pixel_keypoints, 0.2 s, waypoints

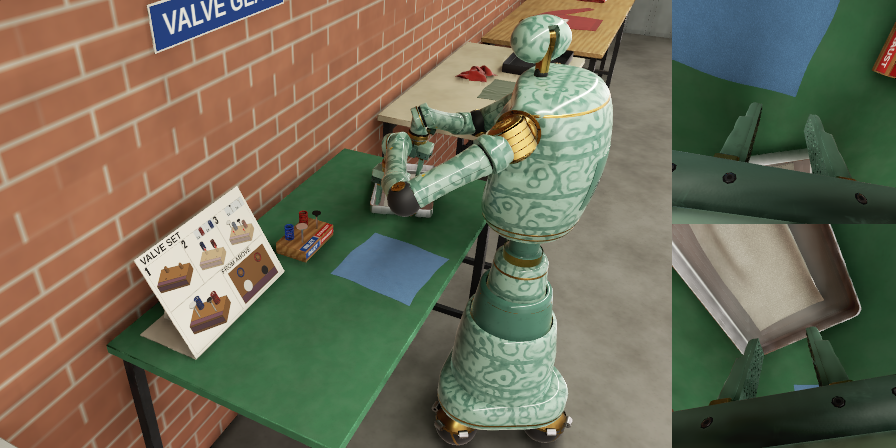R 257 -182 2127, -12 80 58, 89 35 -30, 44. L 160 -66 1969, -11 82 57, -89 -34 32, 44. Base. Camera 1151, 0 -84 -54

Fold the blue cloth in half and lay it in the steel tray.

R573381483560425484577433481 L544424483532469484550478481 B500500500
